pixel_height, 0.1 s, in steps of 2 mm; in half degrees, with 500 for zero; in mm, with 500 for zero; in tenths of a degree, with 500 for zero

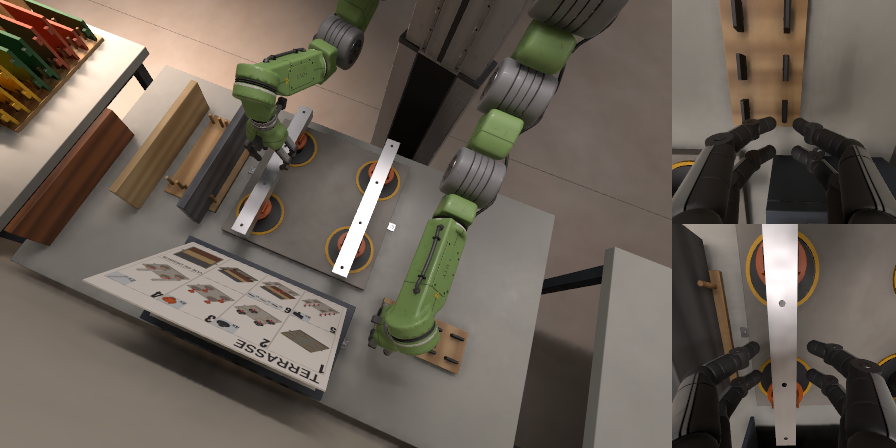R -123 740 448, 0 100 1, 93 0 -38, 52, tips 19 -34 146, 18 34 147, -18 34 146, -18 -34 146. L 163 810 16, 0 100 0, -38 0 -92, 17, tips 18 17 146, 18 -17 147, -18 -17 146, -18 17 146. Base. Camera 1691, 5 94 33, 100 -6 0

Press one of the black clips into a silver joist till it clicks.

R272155475500500500501t500500500i500500500m500500500r500499500 L382327440500500500501t500500500i500499499m500500500r500500500 B500500500
